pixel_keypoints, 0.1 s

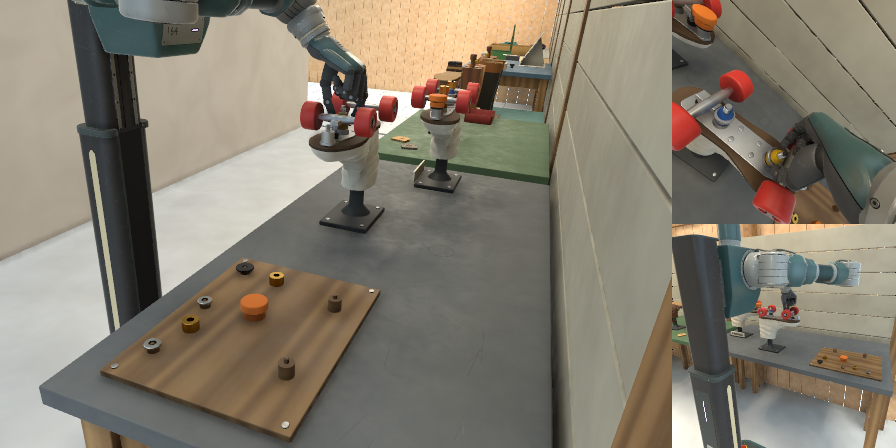R 14 -217 969, -5 92 39, 97 14 -20, 17, tips 15 25 124, 15 69 125, 7 43 71, -10 40 63, -22 40 56. Base. Camera 1199, 5 -92 -40

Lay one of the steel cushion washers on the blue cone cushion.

R510232500496329501517332499t500500500i500500500m499501502r500500502l500500502 B500500500
